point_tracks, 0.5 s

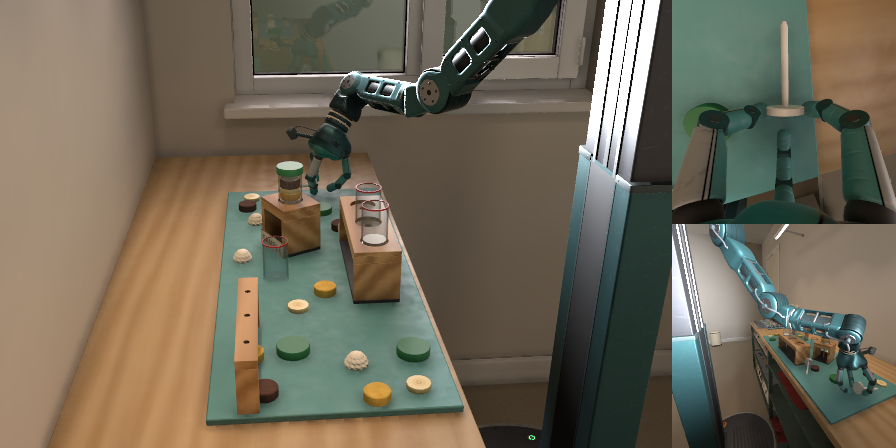R -34 -93 1849, -19 81 56, 55 -38 74, 38, tips 0 -29 152, 28 16 152, -18 10 150. Base. Camera 703, 0 -92 -40
0: (329.9, 140.1, 1.782)
1: (313.6, 188.1, 1.827)
2: (327.5, 179.7, 1.870)
3: (0.000, -0.029, 0.152)
4: (0.028, 0.016, 0.152)
5: (-0.018, 0.010, 0.150)
base: (0.000, 0.000, 0.000)

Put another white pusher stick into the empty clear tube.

0: (324.7, 126.4, 1.751)
1: (294.3, 165.0, 1.805)
2: (299.0, 155.5, 1.838)
3: (0.000, -0.022, 0.150)
4: (0.018, 0.010, 0.149)
